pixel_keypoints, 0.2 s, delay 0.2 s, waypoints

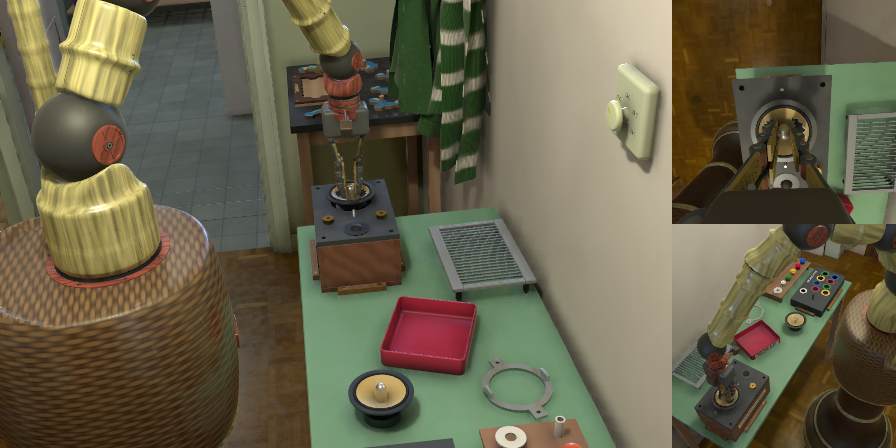R 30 -82 1723, 7 86 50, 99 -10 3, 17. Base. Camera 956, -7 -86 -50

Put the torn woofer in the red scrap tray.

R509324477507406478518404478 B500500500
